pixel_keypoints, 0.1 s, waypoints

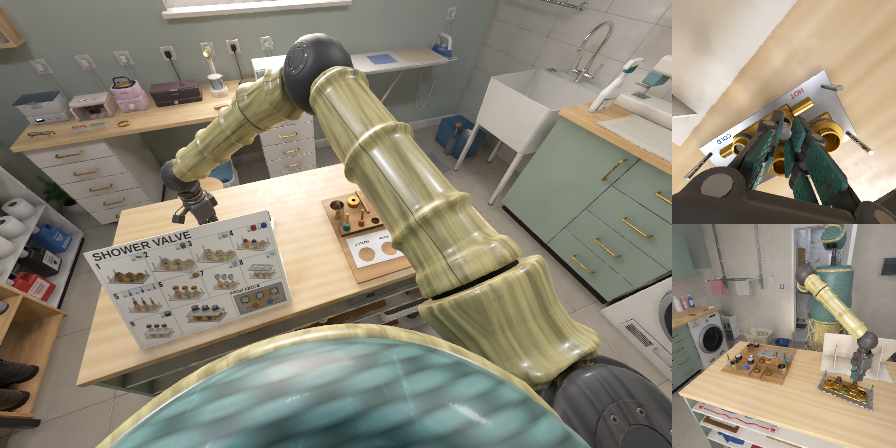R -413 18 856, 1 64 77, -72 -53 45, 13. Base. Head -16 50. Camera 1615, 0 -64 -77

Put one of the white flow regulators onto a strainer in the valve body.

R363472508380511510377505504 B500500500
